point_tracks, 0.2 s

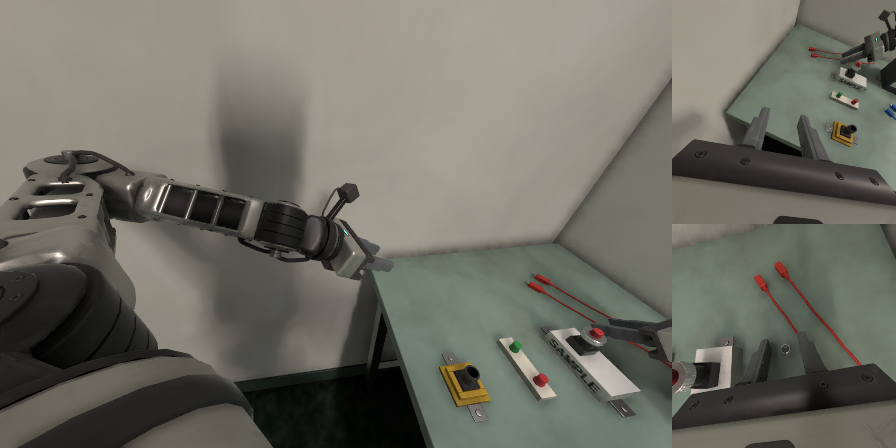R 556 209 455, -15 23 96, 98 -13 18, 38. L 84 64 434, 76 29 58, 38 53 -76, 40. Base. Camera 1263, 0 -82 -58
0: (714.2, 342.6, 0.339)
1: (598.4, 328.9, 0.449)
2: (619.8, 322.9, 0.460)
10: (330.6, 241.1, 0.365)
11: (387.0, 266.6, 0.412)
12: (370.8, 246.6, 0.457)
base: (0.000, 0.000, 0.000)

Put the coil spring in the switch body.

0: (714.5, 342.6, 0.339)
1: (604.2, 327.4, 0.452)
2: (614.5, 324.5, 0.457)
